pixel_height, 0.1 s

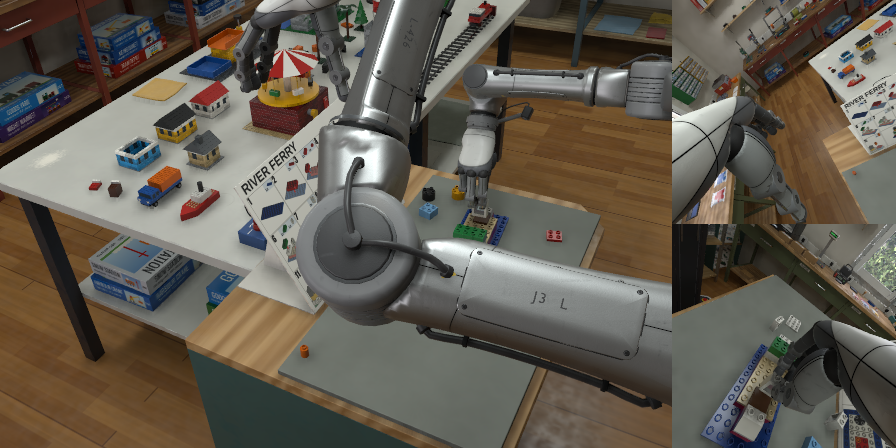R 255 850 1187, 3 100 -4, -40 -2 -91, 10, tips 16 37 134, 25 63 135, 5 62 135, -11 45 63. L -65 358 765, 0 100 0, 91 0 -42, 104, tips 9 10 133, 25 -112 135, 6 -113 135, -11 -113 131. Base. Camera 957, -4 60 80, 100 6 0

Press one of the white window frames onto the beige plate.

R477204100498502497490t502527489i498486494m500487494r500501498 L300081599 B500500500
